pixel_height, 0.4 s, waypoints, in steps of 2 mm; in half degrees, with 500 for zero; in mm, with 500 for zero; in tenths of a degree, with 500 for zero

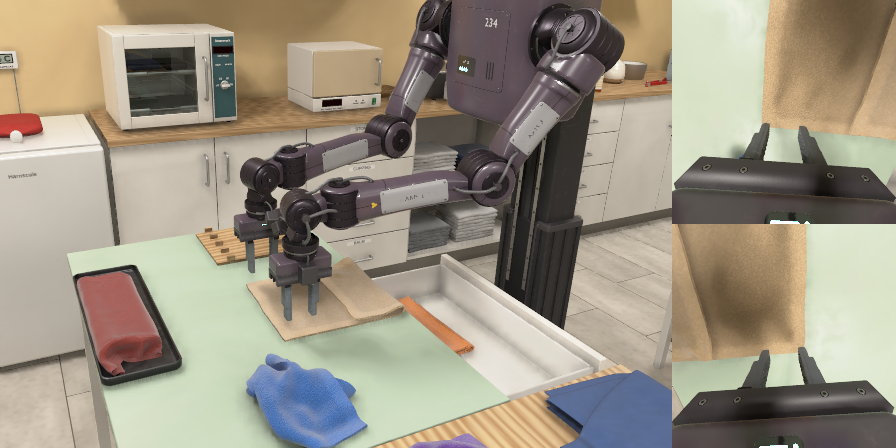R -150 629 1303, 0 100 0, -90 0 -45, 40. L -56 629 1102, 0 100 0, 90 0 44, 41. Base. Camera 1482, 1 38 93, 100 -2 0

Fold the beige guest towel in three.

R253278411502501495500 L287326411503499494500 B500500500
